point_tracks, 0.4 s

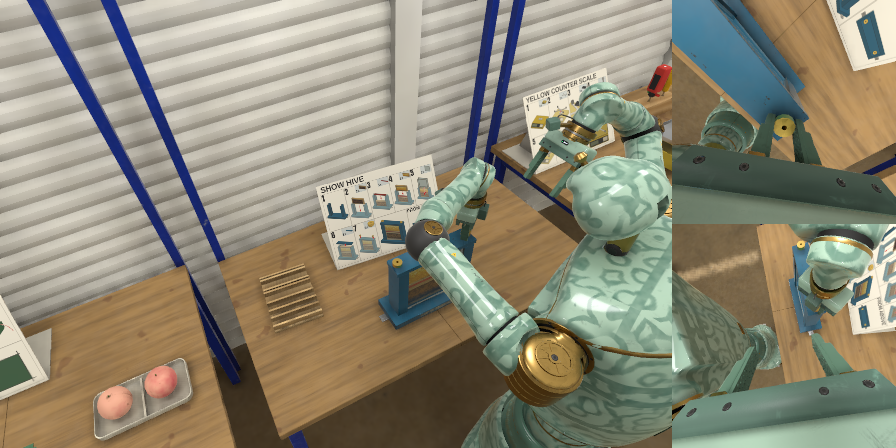R 505 -101 1030, -39 80 46, -43 -60 67, 74. L 376 24 1211, 9 71 70, 47 -65 60, 25. Base. Camera 1139, -9 -71 -70
0: (573.0, 138.4, 0.974)
1: (556.0, 192.5, 0.998)
2: (526.9, 171.8, 1.061)
10: (470.8, 200.4, 1.127)
11: (467.4, 226.3, 1.224)
12: (463.0, 236.7, 1.197)
base: (0.000, 0.000, 0.000)

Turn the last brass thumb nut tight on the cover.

0: (573.1, 138.3, 0.974)
1: (556.1, 192.4, 0.998)
2: (526.9, 171.7, 1.062)
10: (471.4, 200.0, 1.127)
11: (468.7, 230.4, 1.212)
12: (462.3, 232.0, 1.209)
